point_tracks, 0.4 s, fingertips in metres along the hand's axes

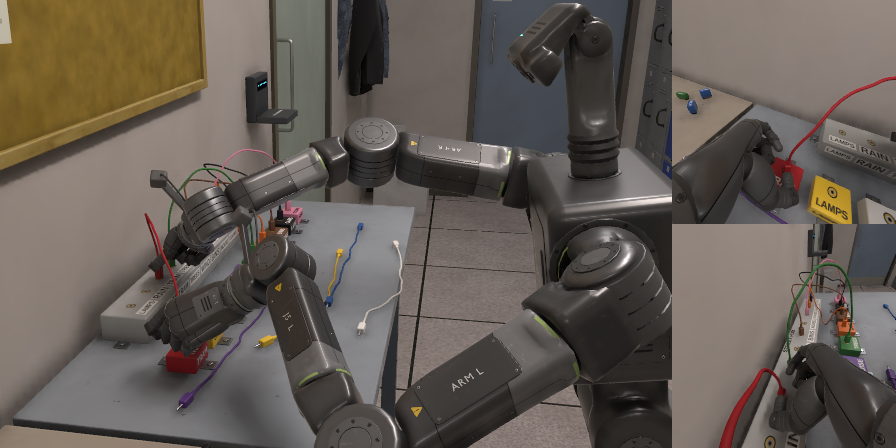R -319 70 1274, -66 66 35, 18 -32 93, 19, tips 17 23 106, 17 71 108, 6 43 74, -10 40 65, -21 39 59. L -234 164 1065, -34 52 78, 86 -16 48, 20, tips 16 -22 106, 17 -70 108, 7 -44 73, -10 -41 63, -22 -39 57. Base. Camera 1376, 1 -95 -32
0: (198.2, 217.6, 1.232)
1: (154.2, 265.5, 1.256)
2: (163.1, 257.5, 1.292)
3 thumb: (0.017, 0.023, 0.106)
4 index: (0.017, 0.071, 0.108)
5 middle: (0.006, 0.043, 0.074)
6 ring: (-0.010, 0.040, 0.065)
7 little: (-0.021, 0.039, 0.059)
10: (195.2, 296.1, 0.971)
11: (193.3, 327.9, 1.074)
12: (167.8, 334.1, 1.055)
13 thumb: (0.016, -0.022, 0.106)
14 index: (0.017, -0.070, 0.108)
15 middle: (0.007, -0.044, 0.073)
16 ring: (-0.010, -0.041, 0.063)
17 little: (-0.022, -0.039, 0.057)
base: (0.000, 0.000, 0.000)

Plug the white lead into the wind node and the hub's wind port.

0: (200.9, 204.8, 1.220)
1: (164.6, 259.4, 1.247)
2: (169.7, 248.5, 1.283)
4 index: (0.017, 0.072, 0.107)
5 middle: (0.006, 0.044, 0.074)
6 ring: (-0.010, 0.040, 0.066)
10: (205.9, 283.5, 0.941)
11: (206.1, 329.6, 1.034)
12: (179.0, 333.9, 1.016)
13 thumb: (0.017, -0.022, 0.106)
14 index: (0.017, -0.071, 0.108)
15 middle: (0.007, -0.044, 0.074)
16 ring: (-0.010, -0.041, 0.065)
17 little: (-0.021, -0.039, 0.060)
